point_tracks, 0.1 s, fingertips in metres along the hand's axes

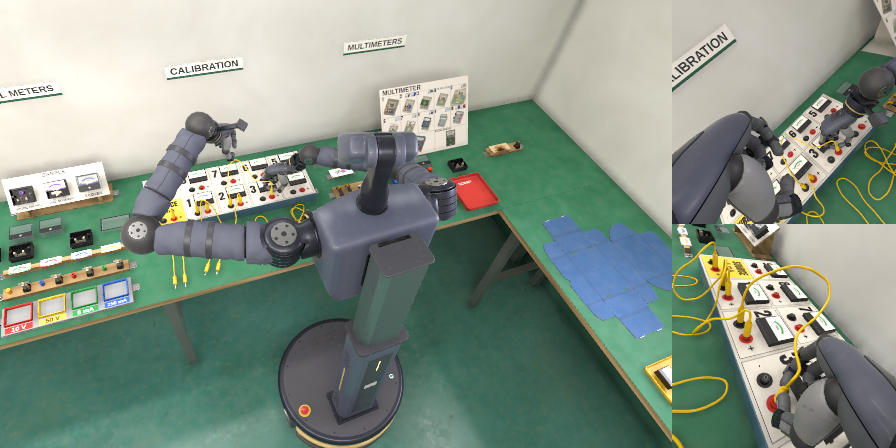R -242 -123 1694, -26 79 56, -90 -41 15, 1, tips 16 35 107, 19 56 110, 6 45 63, -10 43 56, -22 42 51. L -311 -216 1382, 13 61 78, 1 79 -62, 14, tips 17 -26 106, 17 -67 108, 6 -43 74, -10 -40 66, -21 -39 59. Base. Camera 1343, 8 -62 -78
0: (276.3, 162.2, 1.627)
1: (272.7, 191.0, 1.692)
2: (267.8, 188.8, 1.696)
3 thumb: (0.016, 0.035, 0.107)
4 index: (0.019, 0.056, 0.110)
5 middle: (0.006, 0.045, 0.063)
6 ring: (-0.010, 0.043, 0.056)
7 little: (-0.022, 0.042, 0.051)
10: (220.1, 121.0, 1.288)
11: (232.2, 155.8, 1.371)
12: (233.6, 148.1, 1.392)
13 thumb: (0.017, -0.026, 0.106)
14 index: (0.017, -0.067, 0.108)
15 middle: (0.006, -0.043, 0.074)
16 ring: (-0.010, -0.040, 0.066)
17 little: (-0.021, -0.039, 0.059)
base: (0.000, 0.000, 0.000)

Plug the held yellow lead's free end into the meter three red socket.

0: (276.2, 163.0, 1.630)
1: (272.6, 191.7, 1.695)
2: (267.9, 189.6, 1.698)
3 thumb: (0.020, 0.058, 0.091)
4 index: (0.024, 0.032, 0.091)
6 ring: (-0.010, 0.043, 0.055)
7 little: (-0.021, 0.041, 0.052)
10: (220.1, 120.9, 1.288)
11: (232.2, 155.8, 1.371)
12: (233.6, 148.1, 1.392)
13 thumb: (0.017, -0.026, 0.107)
15 middle: (0.007, -0.044, 0.074)
